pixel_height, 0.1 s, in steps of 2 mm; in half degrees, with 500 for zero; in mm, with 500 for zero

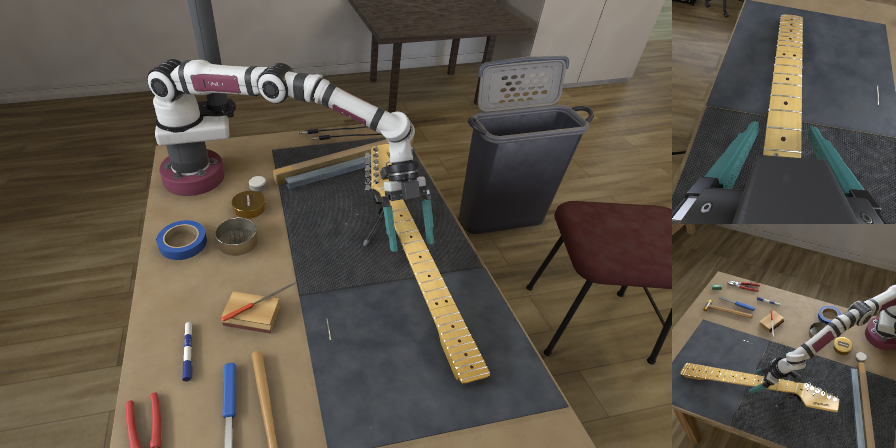R 164 710 743, 15 83 -53, -96 -1 -28, 74. Camera 1637, 0 66 75, 100 0 0

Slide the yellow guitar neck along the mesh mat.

R411242463500500500460
